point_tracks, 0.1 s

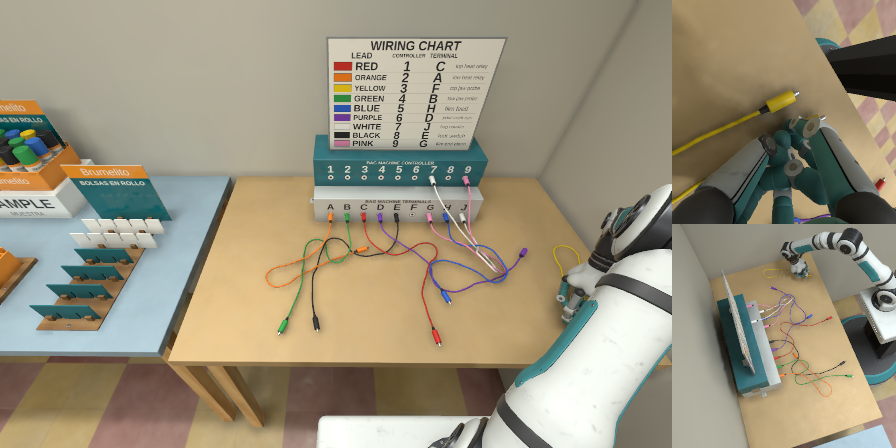R 578 232 766, -17 89 42, -98 -19 3, 15, tips 0 24 106, 11 -4 146, 6 10 146, 4 -10 126, 23 9 80. Base. Head 0 45. Camera 1558, 0 -71 -71
0: (594.8, 277.1, 0.716)
1: (577.0, 318.6, 0.766)
2: (562.7, 315.7, 0.767)
3: (0.000, 0.024, 0.106)
4: (0.011, -0.004, 0.146)
5: (0.006, 0.010, 0.146)
6: (0.004, -0.010, 0.126)
7: (0.023, 0.009, 0.080)
base: (0.000, 0.000, 0.000)
head: (0.001, 0.785)

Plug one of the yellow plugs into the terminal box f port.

0: (593.4, 279.0, 0.719)
1: (577.7, 320.7, 0.768)
2: (559.4, 317.0, 0.770)
3: (0.000, 0.028, 0.100)
4: (0.011, 0.000, 0.146)
5: (0.011, 0.008, 0.147)
6: (0.011, -0.016, 0.114)
7: (0.020, 0.007, 0.092)
